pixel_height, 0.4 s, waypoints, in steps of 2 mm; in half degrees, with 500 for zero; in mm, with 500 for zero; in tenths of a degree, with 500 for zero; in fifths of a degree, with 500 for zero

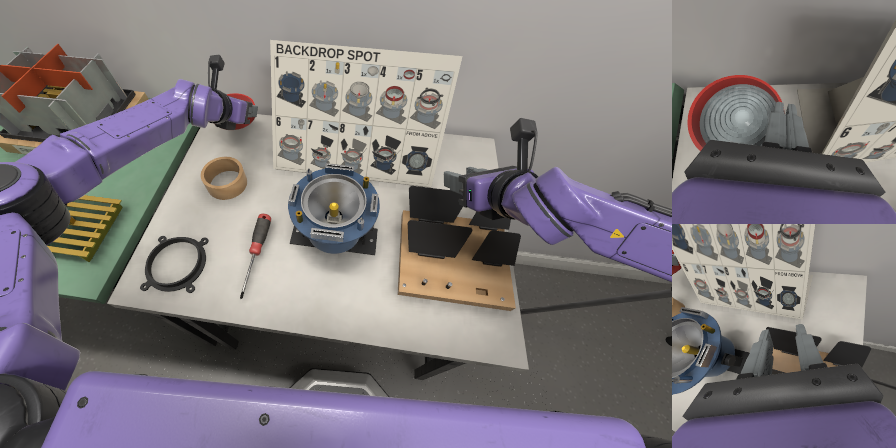R 229 453 372, -18 64 74, 97 1 23, 34. L -218 542 665, 29 64 71, 92 0 -38, 5. Base. Head 4 59. Camera 1416, 0 86 52, 100 0 0

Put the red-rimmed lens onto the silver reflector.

R460177482 L256100493500502500496
